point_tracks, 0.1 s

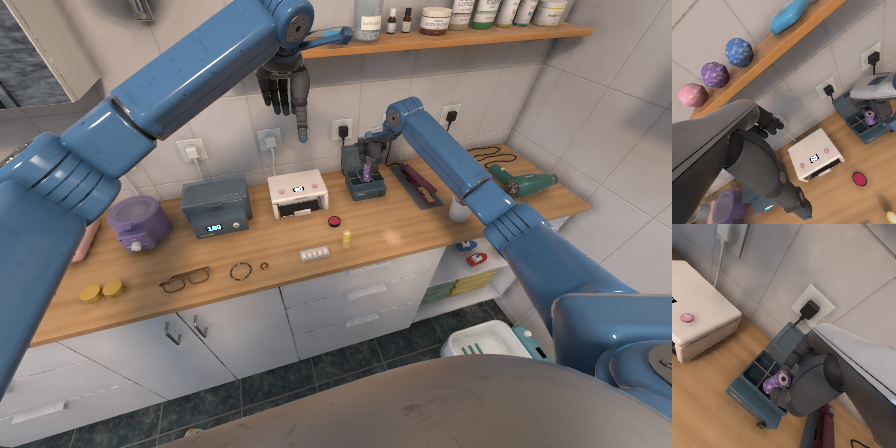R 121 -212 1012, 0 70 71, -45 -64 63, 14, tips 22 42 176, 22 90 177, 10 64 89, -14 60 79, -31 60 72. L -103 -269 706, 0 70 71, 28 69 -67, 136, tips 22 15 175, 30 -149 177, 6 -149 178, -18 -150 173, -40 -147 146. Camera 691, 0 -70 -72
0: (370.1, 136.6, 0.927)
1: (369.6, 168.6, 1.002)
2: (364.9, 164.1, 1.023)
3: (0.022, 0.042, 0.176)
4: (0.022, 0.090, 0.177)
5: (0.010, 0.064, 0.089)
6: (-0.014, 0.060, 0.079)
7: (-0.031, 0.060, 0.072)
10: (290.2, 68.9, 0.620)
11: (301.5, 133.7, 0.653)
12: (290.5, 107.8, 0.758)
13: (0.022, 0.015, 0.175)
14: (0.030, -0.149, 0.177)
15: (0.006, -0.149, 0.178)
16: (-0.018, -0.150, 0.173)
17: (-0.040, -0.147, 0.146)

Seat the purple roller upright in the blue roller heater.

0: (369.8, 138.3, 0.930)
1: (368.3, 169.1, 1.010)
2: (365.5, 166.4, 1.023)
3: (0.023, 0.053, 0.173)
4: (0.023, 0.080, 0.175)
5: (0.009, 0.063, 0.090)
6: (-0.014, 0.060, 0.080)
10: (290.1, 68.9, 0.620)
11: (301.5, 133.7, 0.653)
12: (290.5, 107.8, 0.758)
